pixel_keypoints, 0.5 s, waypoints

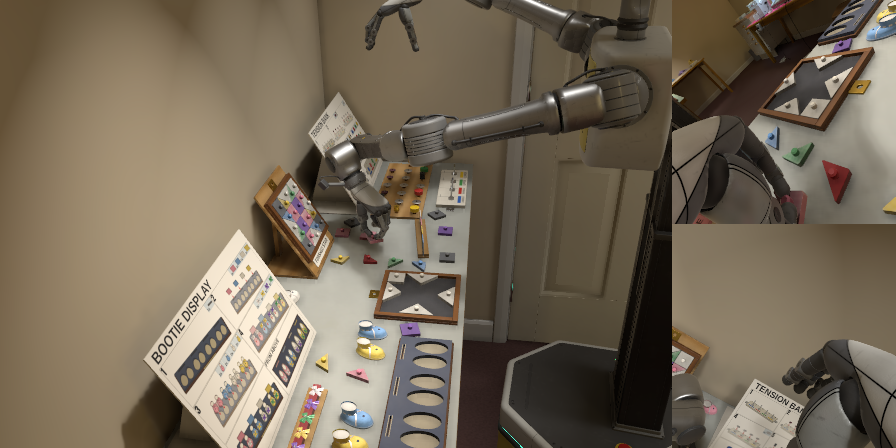R 148 -469 1619, 1 87 49, -94 -15 29, 104, tips 9 -10 133, 25 112 135, 7 113 135, -11 113 131. L 104 35 1684, 10 89 44, -75 -22 63, 0, tips 18 -38 122, 19 -61 124, 7 -47 73, -11 -44 65. Camera 880, -6 -88 -47

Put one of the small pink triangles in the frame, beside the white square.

R556162499578236499533231499 L556473438557535438560537440t500498499i500503499m500500502r500500501
